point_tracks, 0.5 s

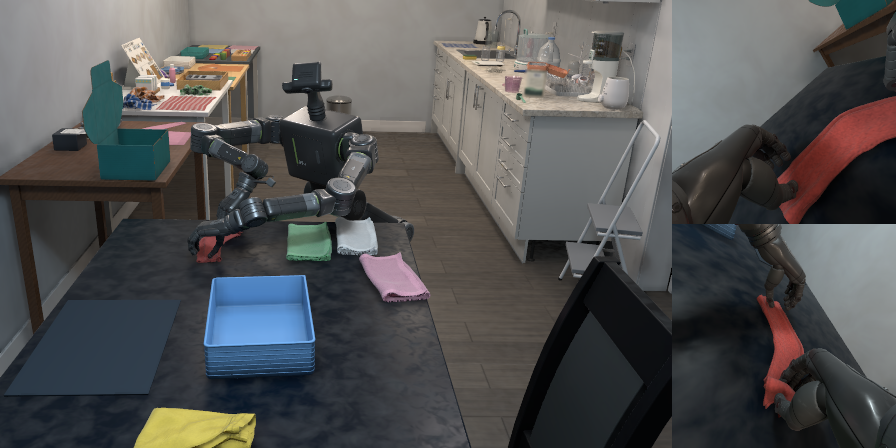R -340 18 2248, -3 93 37, -67 25 -69, 8, tips 16 40 120, 21 62 124, 4 64 123, -13 64 122, -27 66 110. L -406 85 2051, -36 85 40, 92 39 0, 29, tips 15 -25 125, 21 -69 125, 4 -69 125, -12 -69 122, -28 -71 109. Base. Camera 1632, 2 -93 -37
0: (233.3, 194.8, 2.203)
1: (237.3, 227.4, 2.258)
2: (230.8, 229.5, 2.238)
3: (0.016, 0.040, 0.120)
4: (0.021, 0.062, 0.124)
5: (0.004, 0.064, 0.123)
6: (-0.013, 0.064, 0.122)
7: (-0.027, 0.066, 0.110)
10: (214.0, 217.4, 2.003)
11: (210.2, 253.7, 2.050)
12: (195.5, 247.5, 2.051)
13: (0.015, -0.025, 0.125)
14: (0.021, -0.069, 0.125)
15: (0.004, -0.069, 0.125)
16: (-0.012, -0.069, 0.122)
17: (-0.028, -0.071, 0.109)
base: (0.000, 0.000, 0.000)

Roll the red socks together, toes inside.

0: (231.9, 196.1, 2.200)
1: (235.2, 228.9, 2.252)
2: (230.5, 230.5, 2.238)
3: (0.016, 0.045, 0.119)
4: (0.021, 0.056, 0.123)
5: (0.004, 0.060, 0.124)
6: (-0.013, 0.060, 0.122)
7: (-0.027, 0.061, 0.110)
10: (213.9, 217.7, 2.003)
11: (210.4, 254.0, 2.051)
12: (195.3, 247.7, 2.051)
13: (0.015, -0.023, 0.124)
